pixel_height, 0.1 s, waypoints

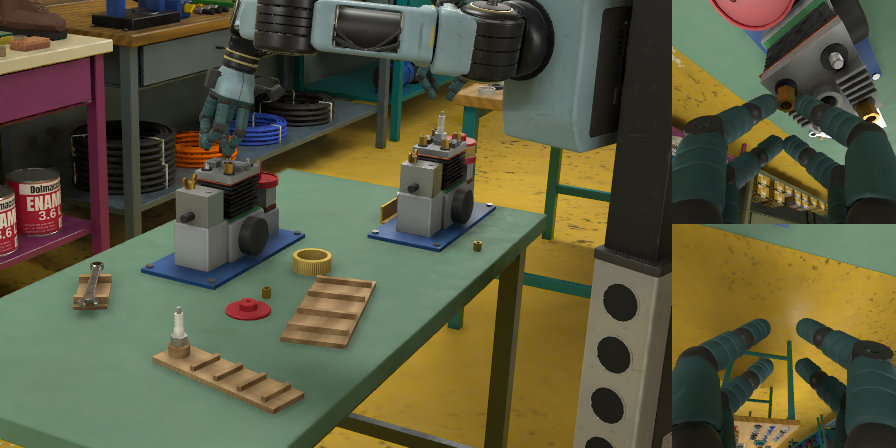R 233 429 2150, 7 96 29, -97 0 23, 19, tips 19 -18 131, 19 17 131, -19 17 131, -19 -17 131. L -188 461 1766, -26 96 -12, 40 0 -92, 11, tips 19 15 131, 19 -12 131, -19 -8 129, -19 7 129. Base. Camera 648, 1 32 95, 100 -3 0

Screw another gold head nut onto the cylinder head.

R442089219500499500499t500500500i500499500m500500500r500501500 L220141195499415500505t500502500i500496500m500498500r500504500 B500500500
